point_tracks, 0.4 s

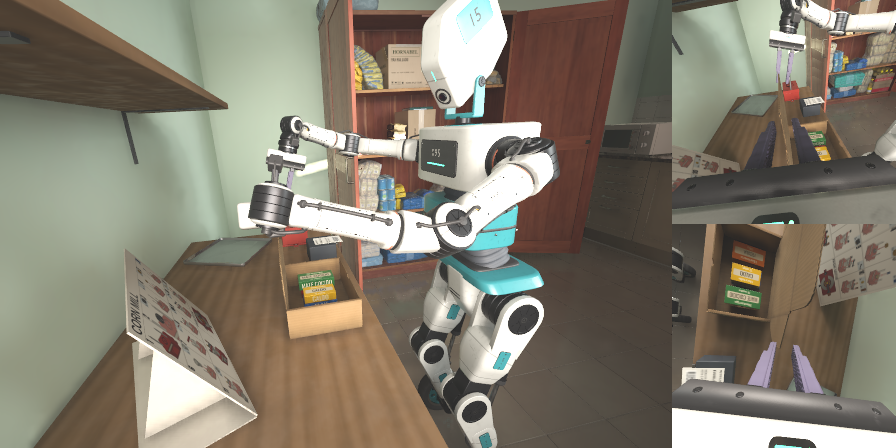R -193 -77 1025, -17 98 6, -96 -16 -24, 29. L -139 -11 711, -16 6 99, 98 -11 17, 30. Base. Camera 1296, -6 -95 -30
0: (284.0, 165.5, 1.019)
1: (285.4, 201.7, 1.031)
2: (271.0, 199.2, 1.019)
10: (274.2, 213.7, 0.593)
11: (286.9, 217.4, 0.716)
12: (265.4, 219.7, 0.707)
base: (0.000, 0.000, 0.000)

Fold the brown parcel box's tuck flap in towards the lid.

0: (284.0, 165.5, 1.018)
1: (285.4, 201.7, 1.031)
2: (271.0, 199.2, 1.019)
10: (278.3, 214.1, 0.603)
11: (282.6, 218.6, 0.722)
12: (274.1, 218.9, 0.719)
